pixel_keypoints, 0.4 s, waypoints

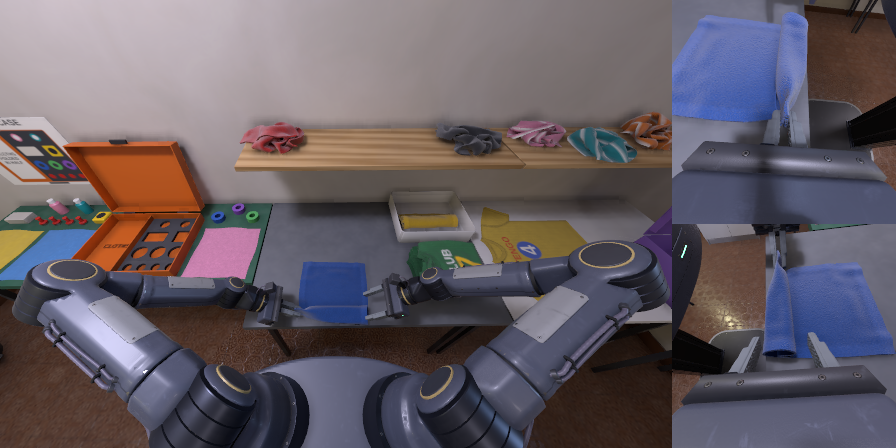R 105 260 716, -76 44 48, -1 -74 67, 67. L -132 292 749, 76 43 49, 1 74 -67, 10. Base. Head 0 48. Camera 773, 0 -67 -74

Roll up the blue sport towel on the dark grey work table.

R564607502533645497529601506 L427615499459633505460625496 B500500500 E501500
